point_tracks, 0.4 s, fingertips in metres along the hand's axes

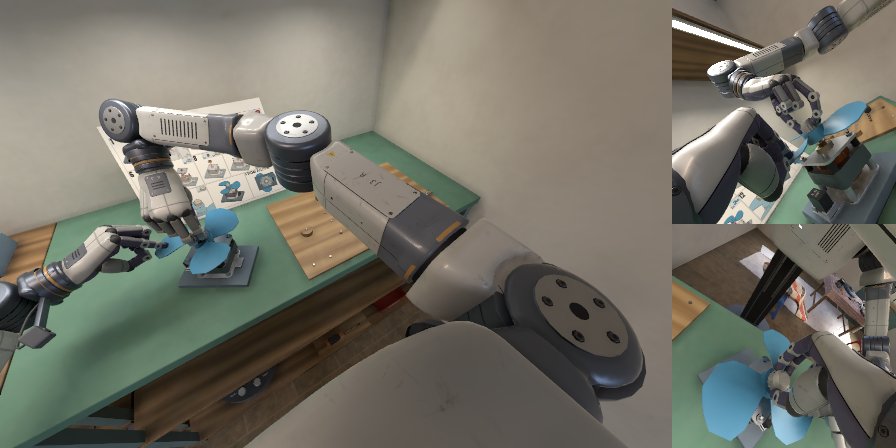R -302 16 489, 0 69 73, 44 65 -62, 22, tips 14 27 124, 24 64 125, 6 65 125, -10 40 64, -21 39 58. L -379 46 489, 56 -4 83, -39 87 31, 0, tips 21 -44 81, 17 -47 124, 6 -44 75, -10 -40 66, -22 -39 60. Base. Camera 511, 0 -69 -73
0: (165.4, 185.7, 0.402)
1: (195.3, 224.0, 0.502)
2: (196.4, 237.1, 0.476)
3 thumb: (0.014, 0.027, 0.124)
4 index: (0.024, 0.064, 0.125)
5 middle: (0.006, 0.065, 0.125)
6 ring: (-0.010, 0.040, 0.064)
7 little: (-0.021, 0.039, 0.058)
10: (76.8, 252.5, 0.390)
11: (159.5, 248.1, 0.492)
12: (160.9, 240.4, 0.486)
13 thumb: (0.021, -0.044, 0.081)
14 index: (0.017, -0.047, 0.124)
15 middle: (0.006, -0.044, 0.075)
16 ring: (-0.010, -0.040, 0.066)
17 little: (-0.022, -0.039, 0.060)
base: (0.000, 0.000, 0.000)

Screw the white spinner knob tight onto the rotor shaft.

0: (165.1, 188.8, 0.407)
1: (196.9, 228.1, 0.503)
2: (193.9, 237.1, 0.485)
3 thumb: (0.020, 0.061, 0.110)
4 index: (0.022, 0.048, 0.119)
5 middle: (0.005, 0.047, 0.118)
6 ring: (-0.010, 0.040, 0.060)
7 little: (-0.020, 0.040, 0.054)
10: (78.8, 253.8, 0.393)
11: (160.6, 249.2, 0.495)
12: (162.0, 241.6, 0.489)
14 index: (0.017, -0.045, 0.123)
16 ring: (-0.010, -0.040, 0.067)
